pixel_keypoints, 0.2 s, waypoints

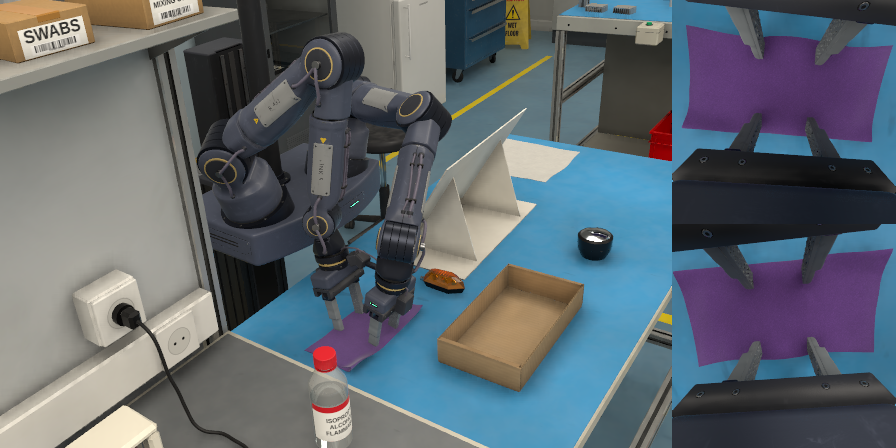R 26 192 1475, 24 91 34, -62 41 -67, 60. L 97 215 1423, -8 81 58, 62 -42 67, 58. Base. Camera 880, -8 -88 -47

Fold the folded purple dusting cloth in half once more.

R498561501 L554591502558644501535674501 B500500500
